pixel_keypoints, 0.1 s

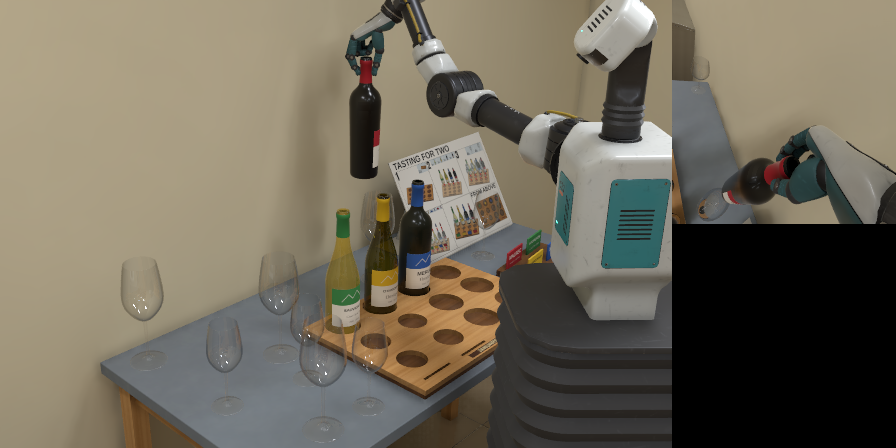R 74 -374 1996, 0 92 39, -99 -6 15, 21, tips 14 29 126, 22 65 125, 4 64 125, -10 40 66, -22 39 60. Base. Camera 989, 0 -92 -39

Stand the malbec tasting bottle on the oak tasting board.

R530191500534267501524266500t501531489i498485495m501486493r500500500l500500500 B489518477
